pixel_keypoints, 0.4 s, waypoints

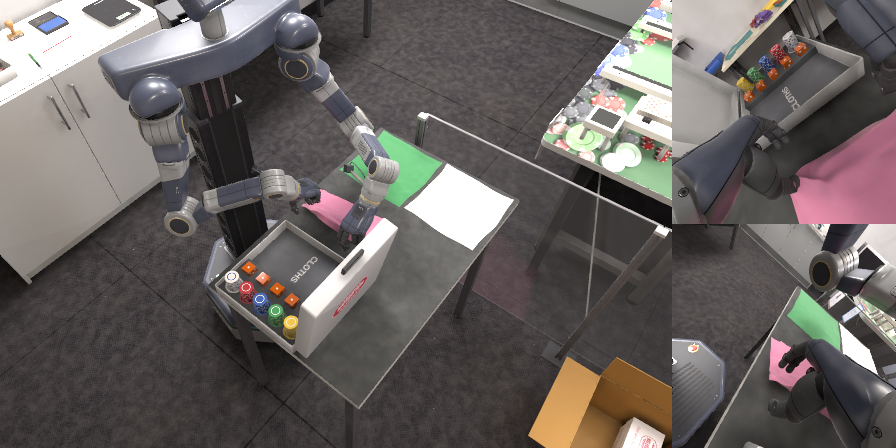R -100 -60 1600, 2 60 80, 65 -62 44, 49, tips 15 15 124, 24 79 125, 6 79 125, -10 40 66, -22 39 60. L 48 41 1520, 2 60 80, 65 -61 45, 49, tips 14 -15 124, 24 -79 125, 7 -80 125, -10 -41 66, -21 -39 60. Base. Camera 1284, -2 -60 -80

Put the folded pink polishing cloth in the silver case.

R471431503466481502483458505t500500500i500500500m500500500r500500500l500500500 L521475509529501509513525507t500500500i500499500m500500500r500500500l501500499 B500500500
